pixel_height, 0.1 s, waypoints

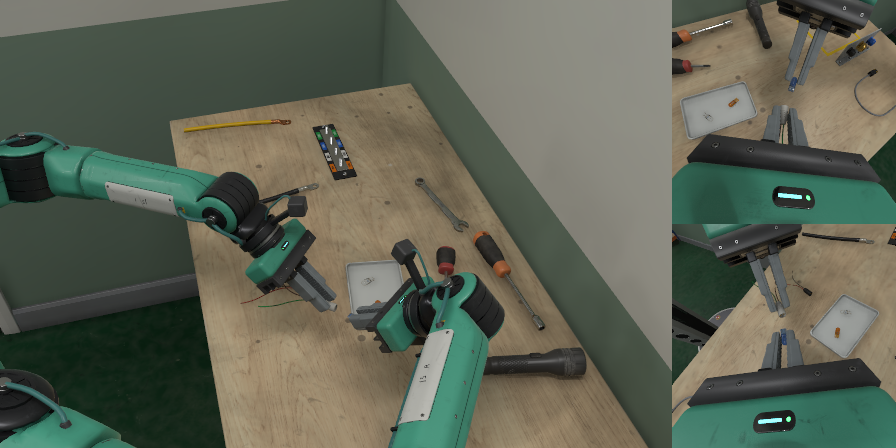R 34 817 659, -62 64 46, 59 0 80, 9. L -23 821 698, 67 67 -32, -44 0 -90, 12. Camera 944, 0 69 73, 100 1 0

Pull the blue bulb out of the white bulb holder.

R362325104500496500491 L323311095500475500488
